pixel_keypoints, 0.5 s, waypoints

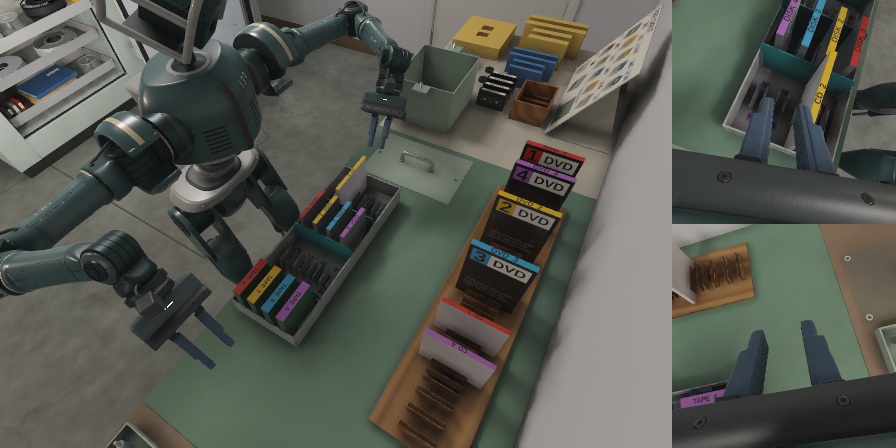R -187 198 620, 63 73 28, -57 68 -46, 31. L 104 -210 1025, -22 96 18, -92 -26 28, 20. Base. Camera 892, -7 -60 -79

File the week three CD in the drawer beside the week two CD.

R324610500 L557318437550395428566393436 B500500500
